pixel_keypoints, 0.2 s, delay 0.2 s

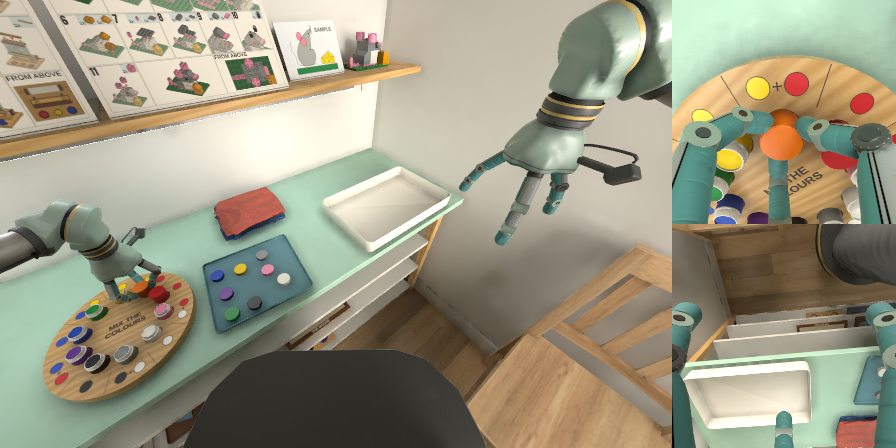R 301 -29 417, 0 72 69, -100 1 -1, 142, tips 0 -82 147, 71 41 147, -71 41 147. L -518 167 623, 0 72 69, 91 -29 30, 28, tips 0 19 144, 20 -7 143, -18 -17 144. Base. Camera 1381, 0 -72 -69

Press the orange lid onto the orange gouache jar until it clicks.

R705377502709473501620474501 L276550500318587501293598497t500502500i501499500m498500500 B500500500
